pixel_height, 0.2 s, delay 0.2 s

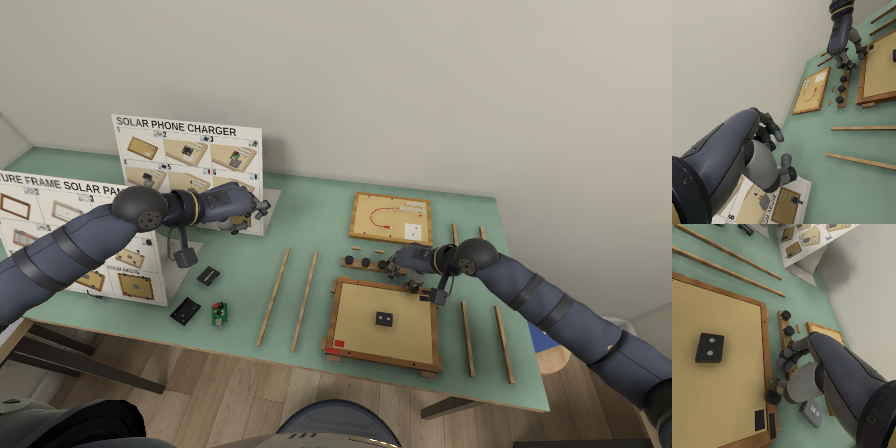R 168 643 329, -1 100 0, -77 0 63, 17, tips 22 33 123, 24 66 125, 6 65 125, -10 43 56, -22 42 51. L -183 488 390, 12 94 32, -83 27 -49, 10, tips 18 -29 106, 18 -65 107, 7 -43 74, -10 -40 66, -21 -39 59. Base. Camera 678, 0 79 62, 100 0 0

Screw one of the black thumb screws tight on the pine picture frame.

R409278034500500499508t489491501i500500500m500500500r500500500l501500501 L252221190500500500499t500501500i500500500m500499499r500499499l500500500 B500500500
